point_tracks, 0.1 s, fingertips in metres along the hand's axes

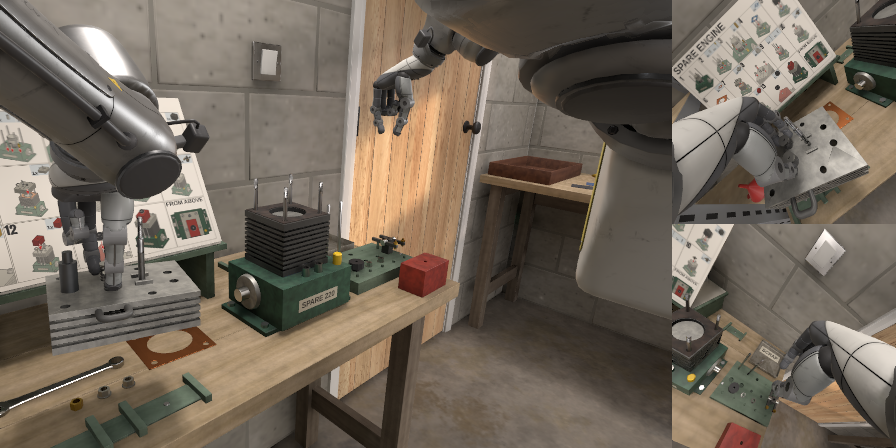R 110 -199 910, -6 95 29, -72 -24 65, 11, tips 15 31 134, 17 70 135, 7 47 80, -11 44 71. L -265 51 513, -6 95 29, 61 27 -75, 39, tips 14 -22 134, 29 -78 136, 5 -76 136, -11 -47 60. Base. Camera 422, 6 -95 -29
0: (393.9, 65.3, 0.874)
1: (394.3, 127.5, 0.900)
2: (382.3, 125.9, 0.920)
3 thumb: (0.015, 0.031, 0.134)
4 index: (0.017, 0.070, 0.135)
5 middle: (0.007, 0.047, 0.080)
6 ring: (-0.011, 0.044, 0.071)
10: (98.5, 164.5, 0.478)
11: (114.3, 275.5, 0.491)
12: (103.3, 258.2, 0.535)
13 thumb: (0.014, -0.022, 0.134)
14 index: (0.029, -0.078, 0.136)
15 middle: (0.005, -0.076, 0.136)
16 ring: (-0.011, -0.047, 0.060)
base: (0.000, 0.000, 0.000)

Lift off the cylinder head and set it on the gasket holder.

0: (394.6, 65.0, 0.874)
1: (394.7, 127.2, 0.900)
2: (382.9, 125.7, 0.919)
3 thumb: (0.016, 0.031, 0.134)
10: (88.8, 187.2, 0.466)
11: (107.1, 296.9, 0.487)
12: (93.3, 283.6, 0.516)
13 thumb: (0.017, -0.061, 0.120)
14 index: (0.023, -0.055, 0.129)
15 middle: (0.006, -0.056, 0.127)
16 ring: (-0.011, -0.046, 0.061)
